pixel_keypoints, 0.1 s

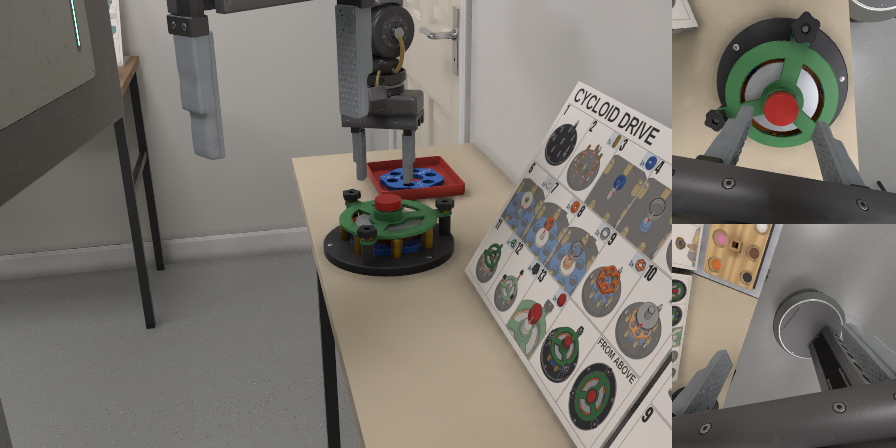R -32 -70 518, 5 92 38, -74 29 -61, 110. L 72 -76 1183, 5 92 38, -94 -8 33, 60. Base. Camera 511, -5 -92 -38

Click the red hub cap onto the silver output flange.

R435096500 L538258482514380481566383486 B500500500
